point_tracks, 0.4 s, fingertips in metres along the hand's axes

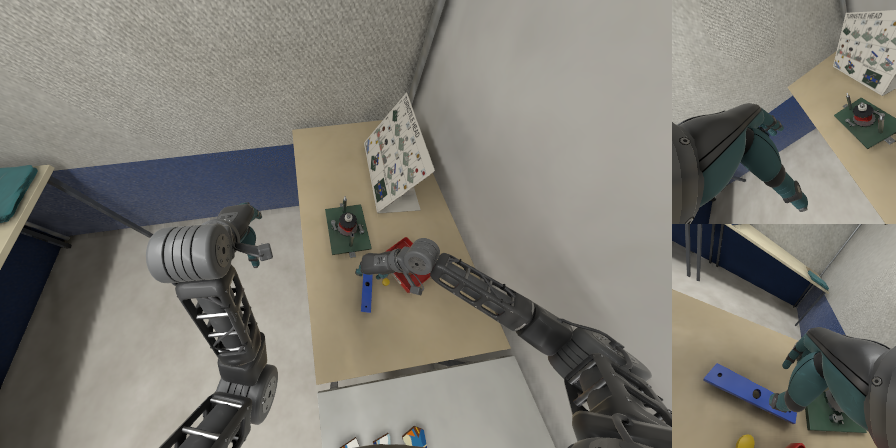R 111 170 742, -2 47 88, -99 -15 6, 28, tips 15 17 124, 15 77 125, 6 43 74, -10 40 66. L -182 32 508, 0 46 89, 15 88 -45, 96, tips 15 12 123, 21 -106 124, 4 -106 125, -13 -107 122. Base. Head -9 63. Camera 847, 0 -46 -89
0: (374.6, 263.1, 0.636)
1: (375.6, 275.5, 0.741)
2: (361.2, 273.1, 0.744)
3 thumb: (0.015, 0.017, 0.124)
4 index: (0.015, 0.077, 0.125)
5 middle: (0.006, 0.043, 0.074)
6 ring: (-0.010, 0.040, 0.066)
10: (233.2, 210.1, 0.401)
11: (254.3, 261.4, 0.482)
12: (254.9, 214.8, 0.534)
13 thumb: (0.015, 0.012, 0.123)
14 index: (0.021, -0.106, 0.124)
15 middle: (0.004, -0.106, 0.125)
16 ring: (-0.013, -0.107, 0.122)
base: (0.000, 0.000, 0.000)
head: (-0.150, 1.098)

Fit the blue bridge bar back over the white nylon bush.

0: (372.4, 272.1, 0.679)
1: (374.0, 281.8, 0.784)
2: (360.4, 280.1, 0.787)
10: (233.3, 210.1, 0.401)
11: (254.4, 261.3, 0.482)
12: (255.0, 214.8, 0.534)
head: (-0.150, 1.097)
